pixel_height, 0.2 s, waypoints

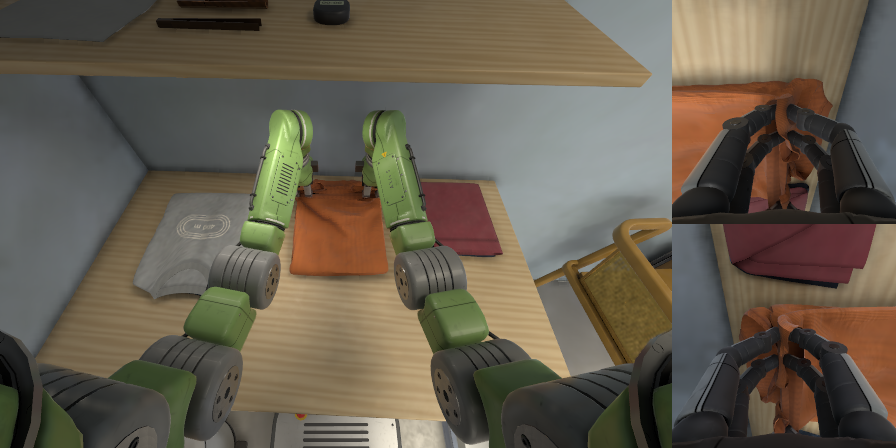R 102 609 556, 0 97 24, 0 24 -97, 0, tips 18 -9 147, 18 7 148, -18 5 147, -18 -12 147. L -94 609 556, 0 97 24, 0 -24 97, 0, tips 18 7 144, 18 -4 146, -18 -4 147, -18 11 147. Base. Head 0 54. Camera 714, 0 82 58, 100 0 0

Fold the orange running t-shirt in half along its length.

R369189088494500500499t500537474i500453459m500454459r500548462 L303189089495500500500t500471481i500545460m500548458r500451461
